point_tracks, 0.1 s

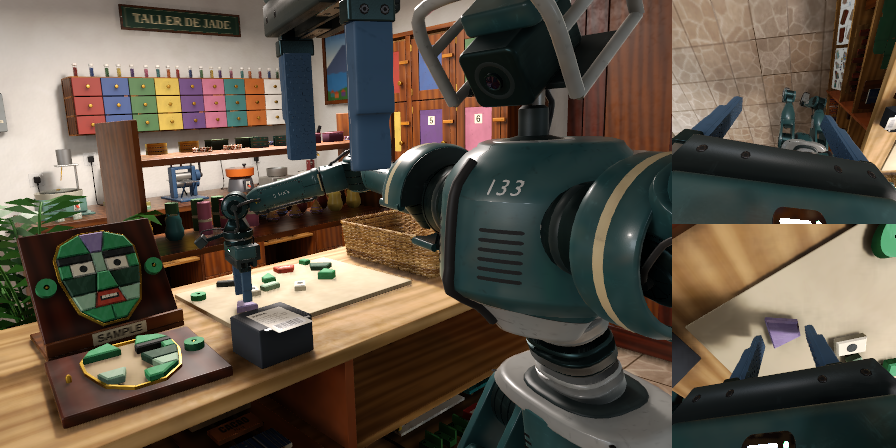R -218 162 1259, 5 98 19, -43 -15 89, 57. L -3 -50 338, 5 98 19, -36 -16 92, 110. Base. Camera 438, -5 -98 -19
0: (238.1, 242.2, 1.236)
1: (247.2, 296.3, 1.225)
2: (238.1, 287.8, 1.293)
10: (319.1, -61.8, 0.315)
11: (298.7, 141.8, 0.397)
12: (373.7, 146.7, 0.278)
base: (0.000, 0.000, 0.000)

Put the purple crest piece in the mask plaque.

0: (238.2, 243.5, 1.237)
1: (247.3, 297.5, 1.225)
2: (238.1, 288.9, 1.294)
10: (318.9, -61.7, 0.315)
11: (298.6, 141.8, 0.397)
12: (373.5, 146.7, 0.278)
